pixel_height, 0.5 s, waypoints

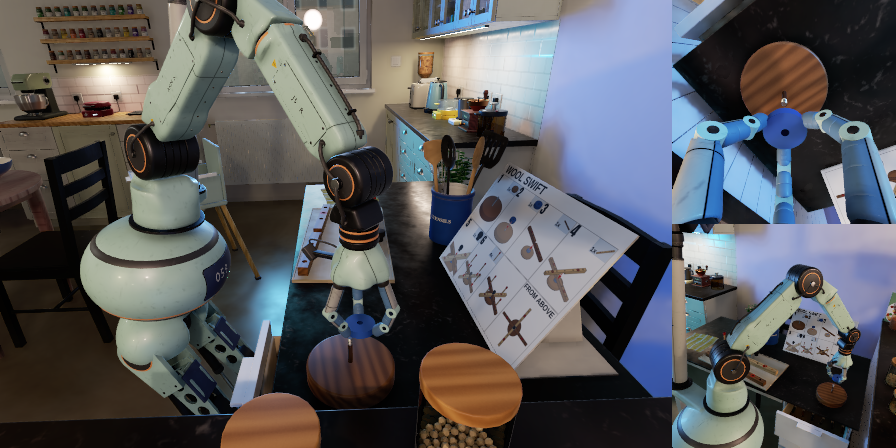R 29 404 512, 1 100 0, 84 -1 54, 42, tips 0 -28 146, 26 15 146, -24 14 146. Base. Camera 527, -1 40 92, 100 3 0

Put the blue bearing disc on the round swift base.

R349331097501500499485t500514494i479490491m519491492
